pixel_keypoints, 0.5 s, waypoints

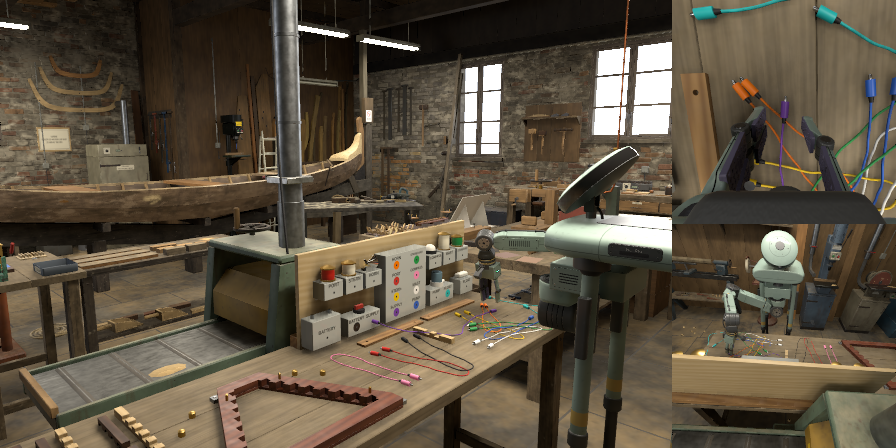R 623 291 2066, 19 94 30, 65 11 -75, 45. Base. Camera 698, -2 -99 -16

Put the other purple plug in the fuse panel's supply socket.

R650569501646607501660612500 B500500500
